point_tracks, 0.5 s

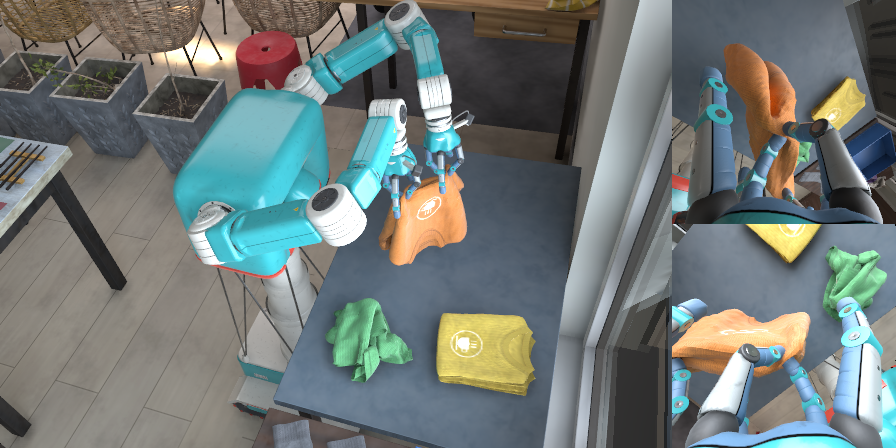R 161 -68 1492, 23 79 57, -93 0 37, 0, tips 0 -7 121, 75 0 122, 0 6 118, -76 0 122. L 267 -125 1527, 22 80 56, 94 -3 -33, 0, tips 0 7 120, 83 0 119, 0 -5 119, -75 0 122. Base. Camera 1369, -12 -66 -74
0: (394.2, 150.6, 1.424)
1: (407.2, 194.1, 1.488)
2: (399.0, 194.2, 1.495)
3: (0.000, -0.007, 0.121)
4: (0.075, 0.000, 0.122)
5: (0.000, 0.006, 0.118)
6: (-0.076, 0.000, 0.122)
10: (438.7, 127.7, 1.460)
11: (449.5, 171.2, 1.524)
12: (441.2, 171.7, 1.530)
13: (0.000, 0.007, 0.120)
14: (0.083, 0.000, 0.119)
15: (0.000, -0.005, 0.119)
16: (-0.075, 0.000, 0.122)
base: (0.000, 0.000, 0.000)

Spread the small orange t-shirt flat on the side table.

0: (394.6, 151.4, 1.423)
1: (407.4, 194.8, 1.487)
2: (399.2, 195.0, 1.495)
3: (0.000, 0.019, 0.099)
4: (0.076, 0.000, 0.122)
5: (0.000, -0.025, 0.089)
10: (439.6, 128.2, 1.459)
11: (450.2, 171.7, 1.523)
12: (441.9, 172.1, 1.530)
13: (0.000, -0.016, 0.101)
14: (0.084, 0.000, 0.118)
15: (0.000, 0.025, 0.089)
16: (-0.076, 0.000, 0.122)
base: (-0.001, -0.001, 0.016)
